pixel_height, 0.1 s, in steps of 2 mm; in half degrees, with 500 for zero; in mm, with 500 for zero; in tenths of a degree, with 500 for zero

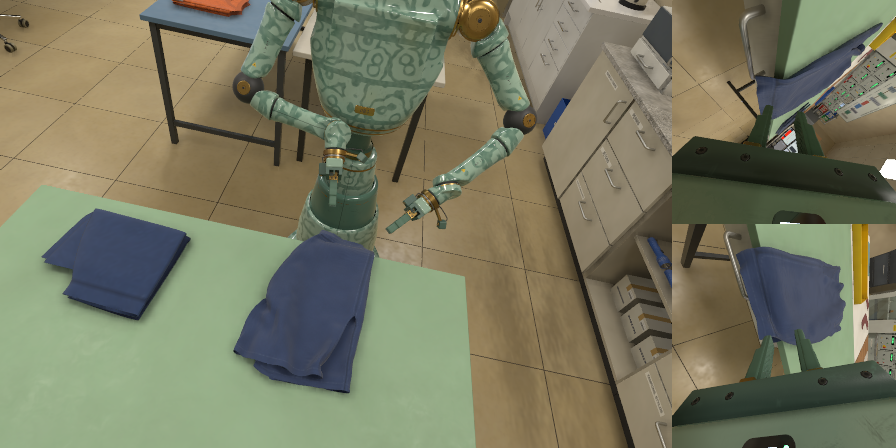R 112 859 865, 4 63 -77, -9 -77 -63, 30. L 293 891 809, -74 50 -45, -12 -76 -64, 31. Base. Camera 1756, 10 74 67, 99 -14 0

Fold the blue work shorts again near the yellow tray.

R328201455502509493503 L391228440496506491500 B500500500
